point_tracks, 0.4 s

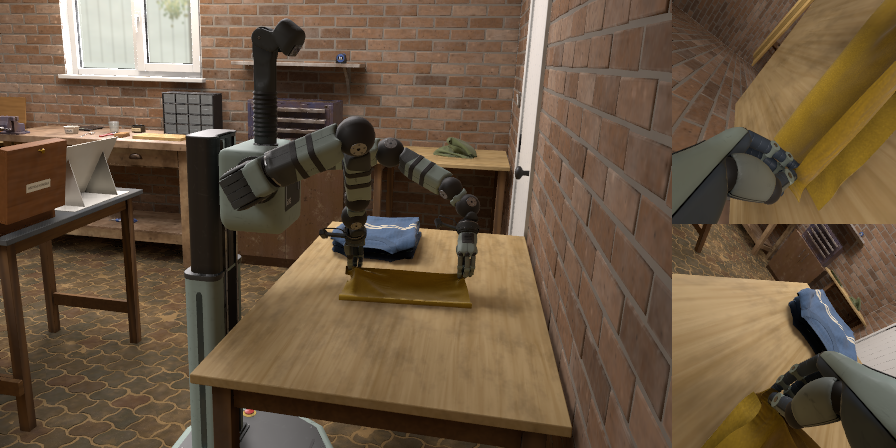R 44 125 1781, -2 97 26, 11 -25 96, 0, tips 15 40 101, 18 49 105, 3 44 103, -11 42 102. L 359 141 1744, -2 97 24, 12 -23 96, 0, tips 13 -41 101, 19 -48 106, 3 -45 105, -10 -40 102. Base. Camera 1438, 2 -97 -26
0: (351.2, 226.1, 1.750)
1: (349.8, 267.0, 1.771)
2: (350.4, 264.8, 1.791)
3: (0.015, 0.040, 0.101)
4: (0.018, 0.049, 0.105)
5: (0.003, 0.044, 0.103)
6: (-0.011, 0.042, 0.102)
10: (463.7, 231.8, 1.715)
11: (460.7, 271.5, 1.753)
12: (461.2, 273.7, 1.734)
13: (0.013, -0.041, 0.101)
14: (0.019, -0.048, 0.106)
15: (0.003, -0.045, 0.105)
16: (-0.010, -0.040, 0.102)
base: (0.000, 0.000, 0.000)

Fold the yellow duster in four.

0: (351.3, 226.3, 1.750)
1: (349.8, 267.2, 1.771)
2: (350.5, 265.0, 1.790)
3: (0.017, 0.061, 0.089)
4: (0.016, 0.030, 0.096)
5: (0.004, 0.039, 0.100)
10: (464.2, 231.9, 1.713)
11: (461.1, 271.6, 1.751)
12: (461.7, 273.9, 1.732)
13: (0.017, -0.062, 0.089)
14: (0.017, -0.028, 0.096)
15: (0.004, -0.037, 0.101)
